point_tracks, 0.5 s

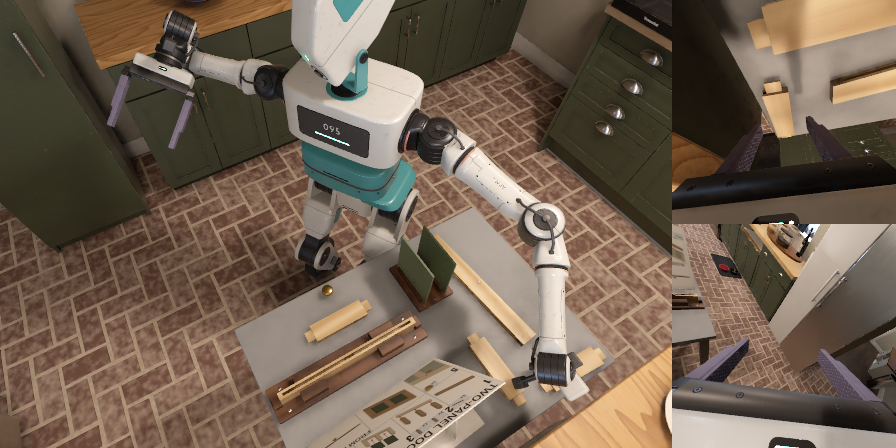R -450 -213 1004, -34 94 2, -92 -33 -21, 128. L 573 357 1069, 54 26 80, -41 -75 52, 81. Base. Camera 1171, -2 -56 -83
0: (159.3, 83.1, 1.002)
1: (173.6, 143.5, 1.019)
2: (109.3, 119.6, 0.988)
10: (560.0, 367.3, 0.973)
11: (552.0, 348.7, 1.096)
12: (580.1, 386.1, 1.043)
base: (0.000, 0.000, 0.000)

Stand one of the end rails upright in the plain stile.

0: (159.3, 83.1, 1.002)
1: (173.7, 143.5, 1.019)
2: (109.3, 119.6, 0.988)
10: (560.3, 367.5, 0.981)
11: (550.2, 349.0, 1.105)
12: (578.8, 385.7, 1.054)
